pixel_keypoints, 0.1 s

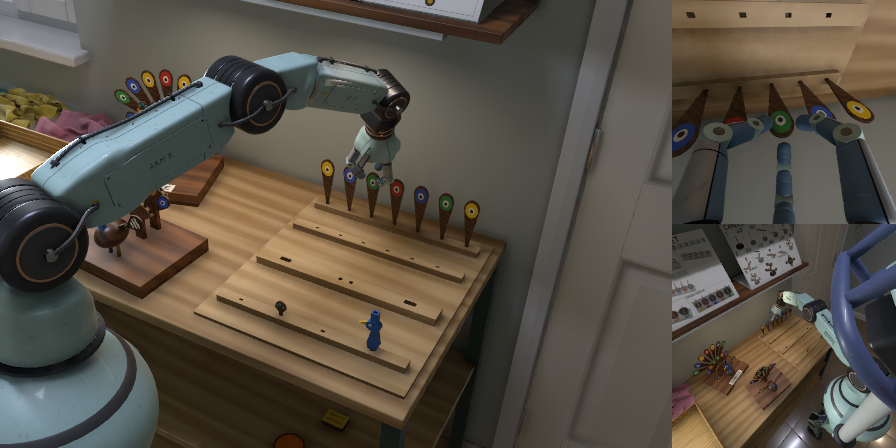R 81 -110 1563, -4 53 85, -50 -74 44, 33, tips 0 -24 146, 21 12 146, -21 13 146. Base. Camera 919, 3 -83 -56

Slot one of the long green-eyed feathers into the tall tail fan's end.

R540384507541445508530423505t500504500i496498500m504498500 B500500500
